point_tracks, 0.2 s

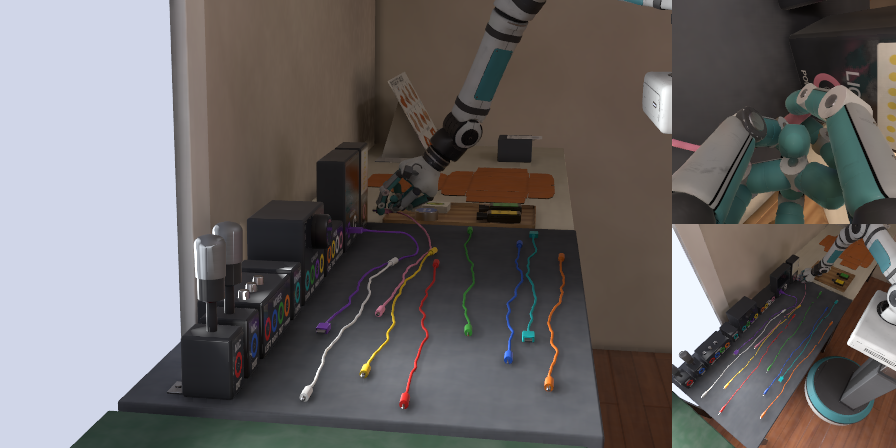R 117 -26 2357, -63 72 28, -6 -41 91, 16, tips 0 13 125, 16 -6 147, 9 15 147, 15 -10 105, 22 8 81. Base. Camera 519, 0 -98 -21
0: (422.2, 172.1, 2.324)
1: (388.1, 214.8, 2.341)
2: (386.3, 208.4, 2.374)
3: (0.000, 0.013, 0.125)
4: (0.016, -0.006, 0.147)
5: (0.009, 0.015, 0.147)
6: (0.015, -0.010, 0.105)
7: (0.022, 0.008, 0.081)
base: (0.000, 0.000, 0.000)

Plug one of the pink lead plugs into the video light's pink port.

0: (417.3, 173.2, 2.326)
1: (383.5, 216.7, 2.339)
2: (381.3, 208.6, 2.380)
3: (0.000, 0.028, 0.100)
4: (0.006, 0.013, 0.137)
5: (0.012, -0.007, 0.138)
6: (0.013, -0.017, 0.094)
7: (0.020, 0.006, 0.094)
